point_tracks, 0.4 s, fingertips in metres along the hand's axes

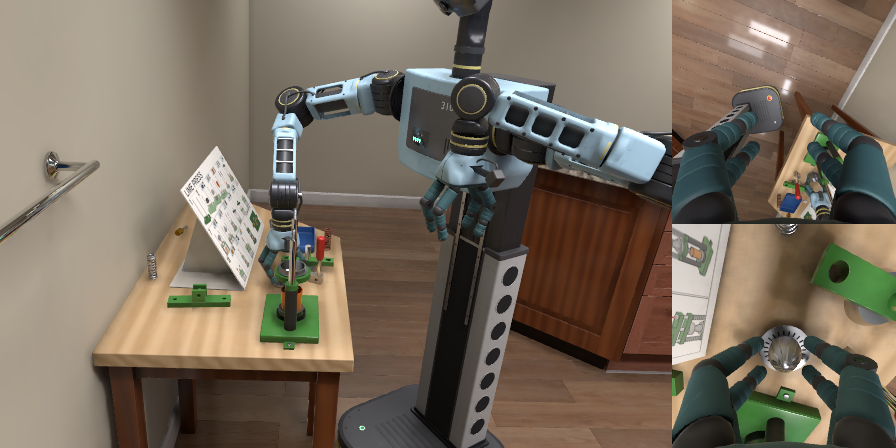R -143 131 1381, -6 92 39, 91 -11 40, 40, tips 19 -28 131, 19 28 131, -19 28 131, -19 -28 131. L 205 5 900, -6 92 39, -93 9 -35, 54, tips 18 35 131, 19 -35 131, -19 -36 131, -19 35 131. Base. Camera 1455, 6 -92 -39
0: (281.8, 231.2, 1.334)
1: (269.9, 274.5, 1.369)
2: (291.6, 271.2, 1.393)
3 thumb: (0.019, -0.028, 0.131)
4 index: (0.019, 0.028, 0.131)
5 middle: (-0.019, 0.028, 0.131)
6 ring: (-0.019, -0.028, 0.131)
10: (464.9, 158.2, 0.854)
11: (435.7, 227.9, 0.887)
12: (472.4, 223.8, 0.913)
13 thumb: (0.018, 0.035, 0.131)
14 index: (0.019, -0.035, 0.131)
15 middle: (-0.019, -0.036, 0.131)
16 ring: (-0.019, 0.035, 0.131)
base: (0.000, 0.000, 0.000)

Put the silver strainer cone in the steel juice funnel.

0: (282.1, 232.7, 1.337)
1: (273.9, 275.3, 1.375)
2: (288.3, 273.1, 1.391)
3 thumb: (0.019, -0.016, 0.131)
4 index: (0.019, 0.016, 0.131)
5 middle: (-0.019, 0.015, 0.131)
6 ring: (-0.019, -0.016, 0.131)
10: (465.0, 158.1, 0.854)
11: (435.8, 227.8, 0.888)
12: (472.5, 223.7, 0.914)
15 middle: (-0.019, -0.035, 0.131)
